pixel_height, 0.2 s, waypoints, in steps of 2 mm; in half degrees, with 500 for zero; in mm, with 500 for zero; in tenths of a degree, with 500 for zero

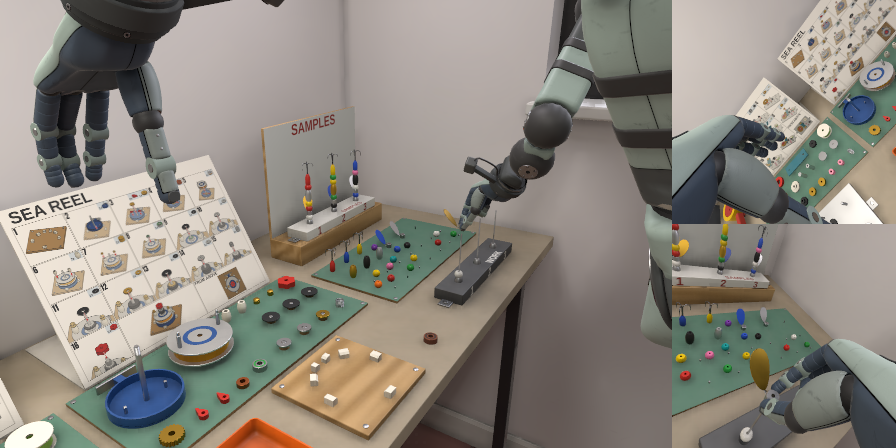R 238 363 926, -43 90 4, 9 0 100, 1, tips 13 30 105, 13 51 105, 5 37 56, -8 35 50. L -152 96 348, 1 100 0, 81 -1 -59, 81, tips 13 10 103, 18 -89 104, 3 -89 105, -11 -90 102. Base. Camera 1294, -1 36 93, 100 3 0

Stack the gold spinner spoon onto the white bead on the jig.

R463225463500500500499t501505498i501495499m500501500r500500500 L123177599 B500500500
